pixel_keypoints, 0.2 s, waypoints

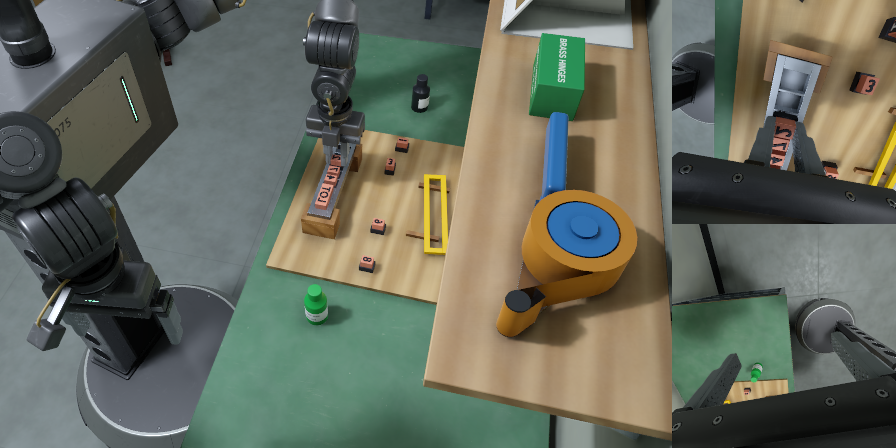R -257 129 787, 3 62 79, -99 -7 9, 110. L 2 -140 1350, 3 62 79, 97 19 -18, 22. Camera 1070, -3 -62 -79

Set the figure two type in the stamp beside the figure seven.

R261574500 L498342506504406507495404504
